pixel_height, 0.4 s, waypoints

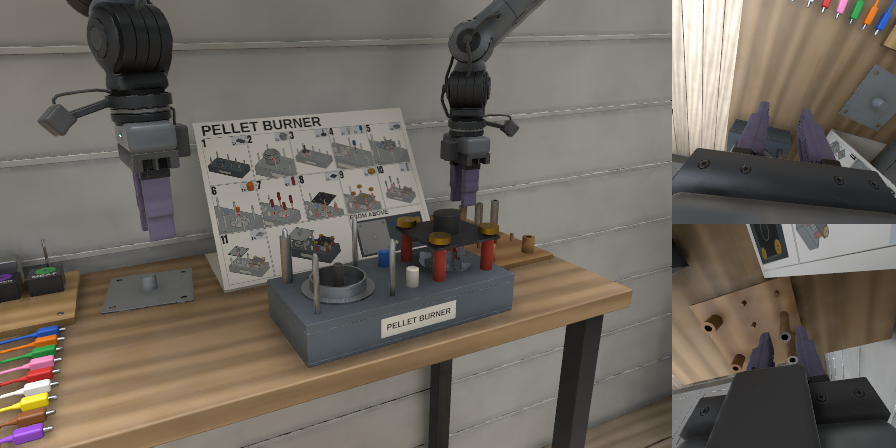R 243 275 988, 0 100 0, -31 0 95, 30. L -218 185 587, 0 100 0, -51 0 86, 36. Base. Camera 373, -1 31 95, 100 3 0

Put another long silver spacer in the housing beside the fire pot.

R461209071500501500500 L157223187 B500500500
